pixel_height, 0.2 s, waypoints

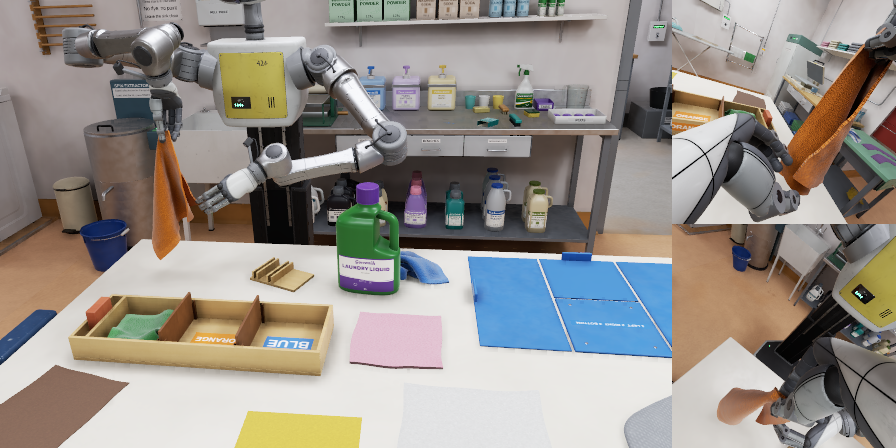R -468 353 1438, -4 96 -29, 6 29 96, 0, tips 17 42 135, 18 57 136, 6 53 135, -11 51 131. L -388 543 1467, -84 51 19, 22 0 97, 32, tips 15 -27 134, 25 -74 135, 6 -75 135, -11 -75 131. Base. Camera 746, -1 40 92, 100 4 0

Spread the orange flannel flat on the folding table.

R163136393t503526489i503483494m500494497r500500500 L201201199499505496499t500500500i500499500m500500500 B500500500
